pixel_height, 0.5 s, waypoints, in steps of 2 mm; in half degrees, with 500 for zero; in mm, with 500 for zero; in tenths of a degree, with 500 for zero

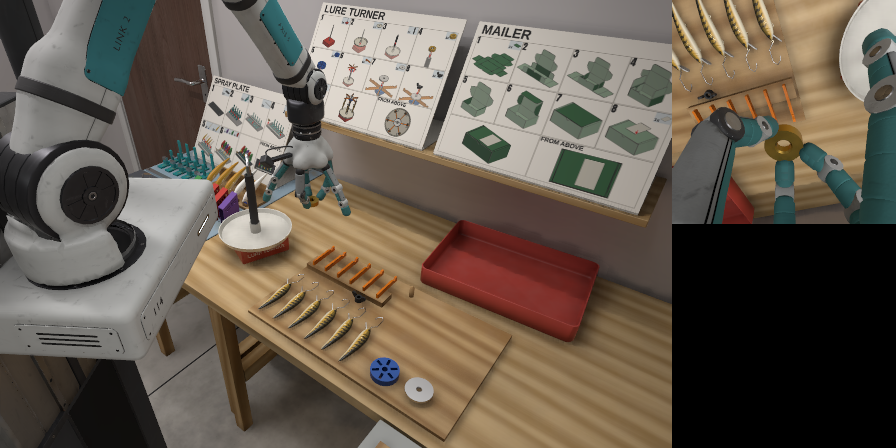R -61 526 889, 1 100 0, 34 0 94, 29, tips 0 -22 147, 94 -30 143, 13 18 146, -13 20 147, -94 -31 143. Base. Camera 1561, 0 56 83, 100 1 0

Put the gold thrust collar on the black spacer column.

R267150557500473501485t500511495i495501502m496493496r506488494l504502501 B500500500
